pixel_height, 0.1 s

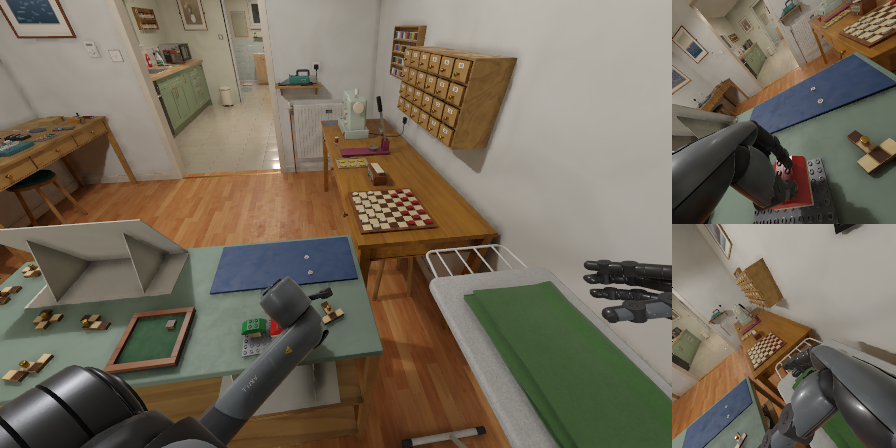R 366 287 230, -78 47 41, 57 25 79, 96, tips 17 -13 122, 29 106 124, 6 107 125, -18 107 121. L -130 597 403, 2 100 1, 51 0 -86, 6, tips 17 -31 123, 25 -62 125, 6 -44 75, -13 -40 67. Camera 683, 0 60 80, 100 0 0

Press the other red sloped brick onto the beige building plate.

R602288396500500500500 L285313084500500500501t500501500i500499501m500500500r500500500
